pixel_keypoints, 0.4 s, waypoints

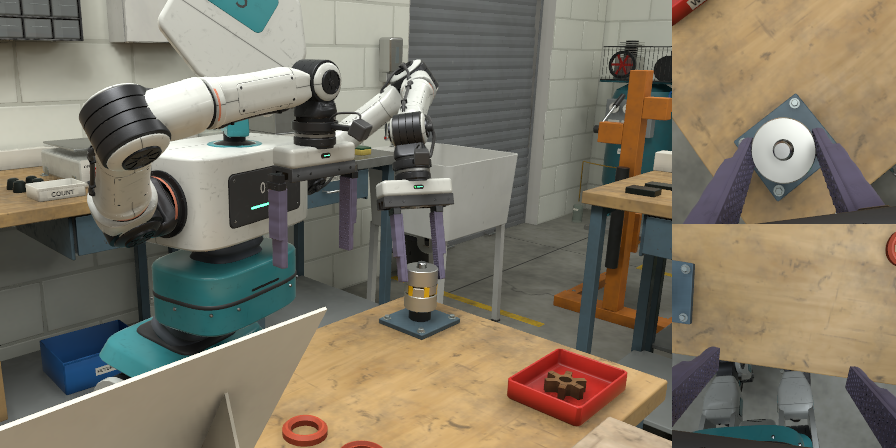R -33 41 1026, -1 97 25, -72 17 -68, 128. L 151 88 1158, 8 99 -8, -97 6 -23, 57. Base. Camera 473, 1 -97 -25

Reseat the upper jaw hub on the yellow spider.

R478424499512523501440552498 L578473500555576497611570503 B500500500
